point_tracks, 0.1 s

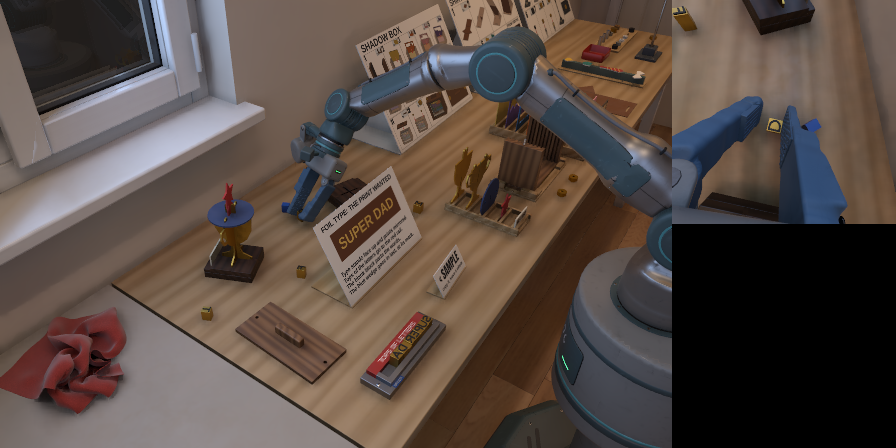R -89 -30 1310, -46 87 18, -62 -45 64, 28. Base. Camera 785, -1 -80 -60
0: (319.4, 162.0, 1.289)
1: (301.3, 214.4, 1.295)
2: (289.1, 205.1, 1.325)
base: (0.000, 0.000, 0.000)

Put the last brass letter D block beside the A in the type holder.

0: (319.6, 162.2, 1.289)
1: (297.6, 211.8, 1.304)
2: (292.5, 207.8, 1.317)
